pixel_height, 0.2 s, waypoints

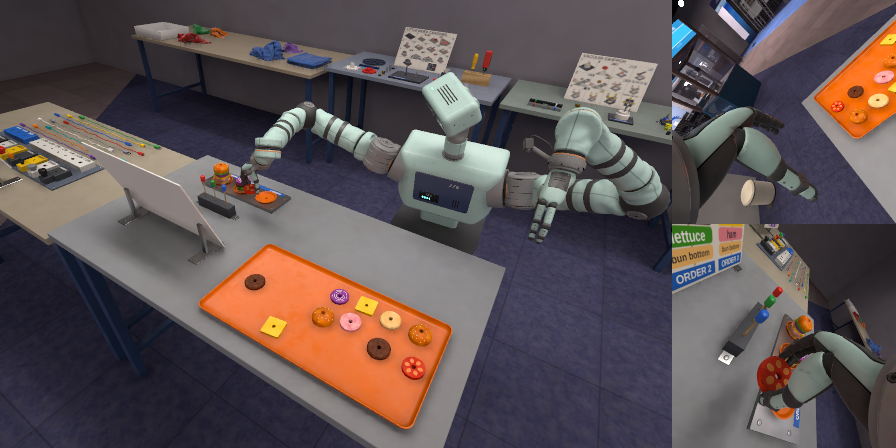R -260 671 1071, 0 100 0, -70 -1 71, 50, tips 13 7 105, 18 69 106, 3 70 105. L 438 451 615, 0 100 0, 45 0 89, 81, tips 13 10 103, 18 -89 104, 3 -90 105. Base. Camera 782, 2 61 80, 100 -4 0

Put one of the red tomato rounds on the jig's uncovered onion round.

R250185112500501500485t500503500i500497500m500499500 L536223331500500500500 B500500500
